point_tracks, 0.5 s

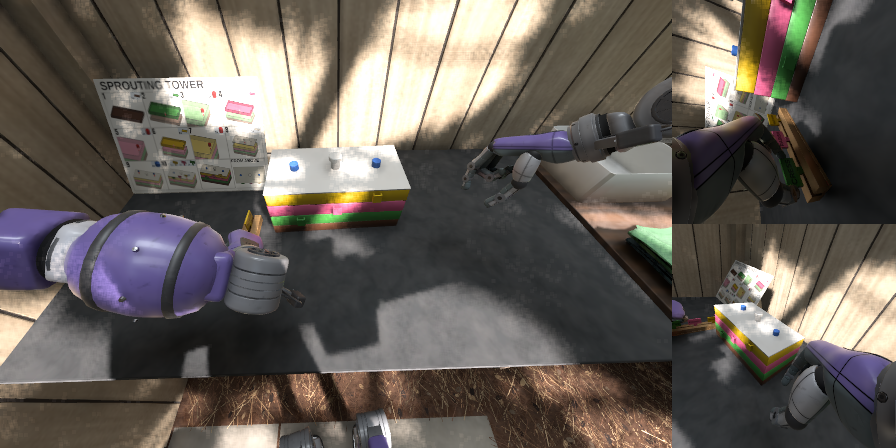R 272 -62 425, -28 70 66, -50 -69 52, 22, tips 15 21 124, 15 73 126, 6 44 74, -10 40 66. L -216 91 475, -64 49 59, 2 78 -63, 25, tips 15 -19 124, 15 -75 125, 7 -44 66, -10 -40 59. Base. Camera 480, 0 -63 -78
0: (532.5, 128.9, 0.347)
1: (487.7, 197.5, 0.415)
2: (469.4, 184.1, 0.436)
3: (0.015, 0.021, 0.124)
4: (0.015, 0.073, 0.126)
5: (0.006, 0.044, 0.074)
6: (-0.010, 0.040, 0.066)
10: (257.9, 240.7, 0.405)
11: (230.1, 275.9, 0.461)
12: (235.7, 256.6, 0.489)
13: (0.015, -0.019, 0.124)
14: (0.015, -0.075, 0.125)
15: (0.007, -0.044, 0.066)
16: (-0.010, -0.040, 0.059)
base: (0.000, 0.000, 0.000)

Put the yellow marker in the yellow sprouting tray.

3: (0.015, 0.022, 0.124)
4: (0.015, 0.072, 0.126)
10: (256.6, 238.5, 0.400)
11: (229.7, 271.1, 0.461)
12: (233.6, 257.9, 0.480)
13: (0.016, -0.032, 0.122)
14: (0.016, -0.062, 0.123)
15: (0.007, -0.046, 0.062)
16: (-0.011, -0.042, 0.057)
